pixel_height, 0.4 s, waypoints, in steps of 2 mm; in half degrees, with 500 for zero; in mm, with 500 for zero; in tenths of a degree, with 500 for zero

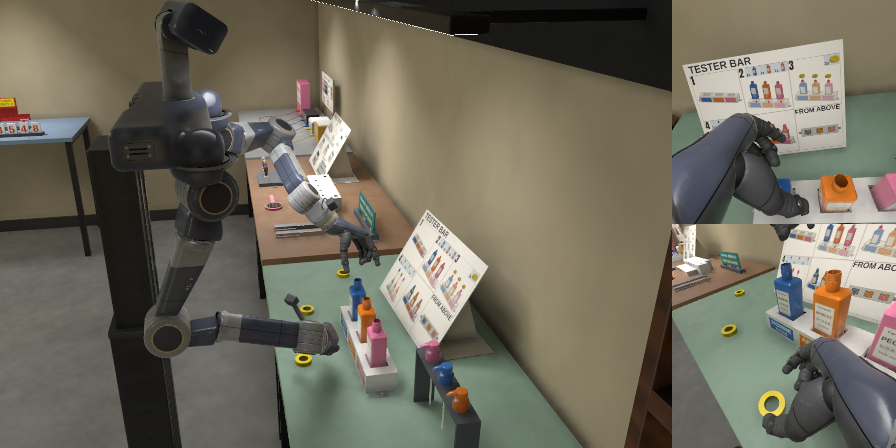R -76 875 1328, -44 73 52, 76 0 65, 37, tips 15 11 124, 15 82 125, 6 44 75, -10 40 66, -21 39 60. L 62 720 1471, 22 89 -41, -89 0 -46, 59, tips 15 -2 126, 19 -94 127, 5 -59 112, -12 -63 114, -26 -72 108. Base. Camera 1797, 0 38 93, 100 1 0

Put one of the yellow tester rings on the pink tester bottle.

R308343461500500500501t500500500i499500500m500500500r500500501l501500500 L360264539500501500512t500514498i496489497m501515464r502523457l505533454 B501500500
